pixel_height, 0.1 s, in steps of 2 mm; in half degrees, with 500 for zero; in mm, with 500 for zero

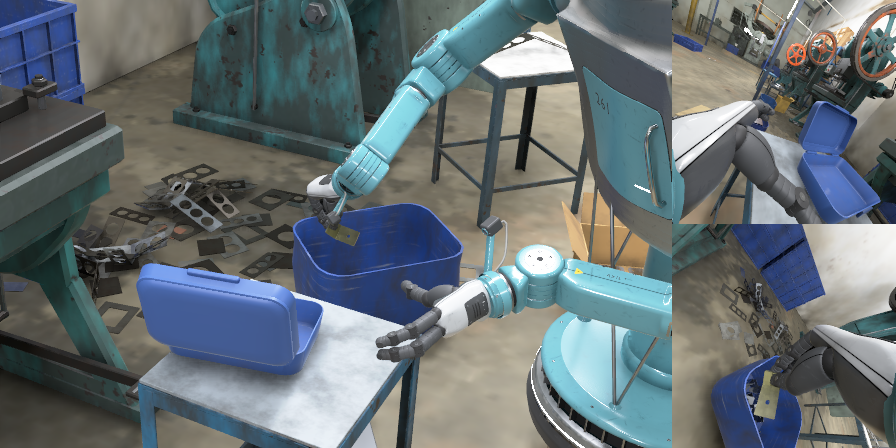R 21 862 1572, 16 93 32, -70 -12 71, 0, tips 16 38 124, 23 49 125, 4 53 125. L 94 711 1038, -93 29 23, 25 6 97, 96, tips 15 36 106, 21 -130 107, 4 -130 108. Camera 1257, 2 48 88, 100 -4 0

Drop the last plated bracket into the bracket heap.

R338221185507502496500t502515494i497490495m500496498 L385314273t500500499i500500500m500499501
